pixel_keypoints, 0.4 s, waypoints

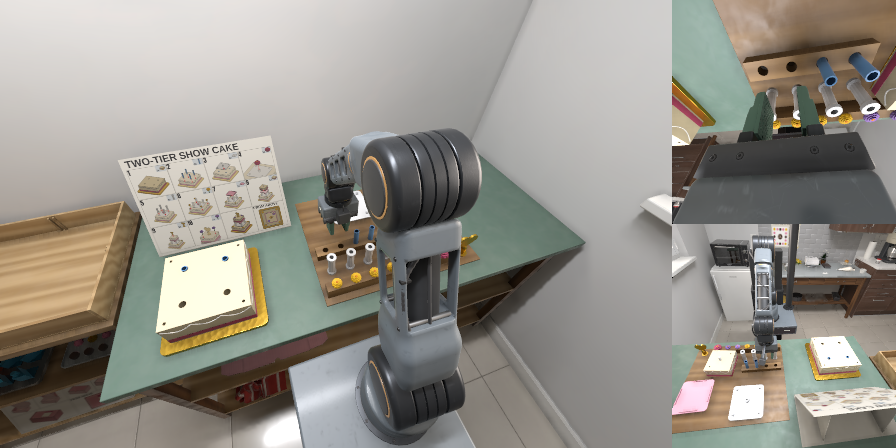R 4 5 735, -1 67 74, 94 -25 24, 32. Base. Camera 683, 0 -66 -75

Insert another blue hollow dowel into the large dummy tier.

R522449521511500520528493517 B500500500
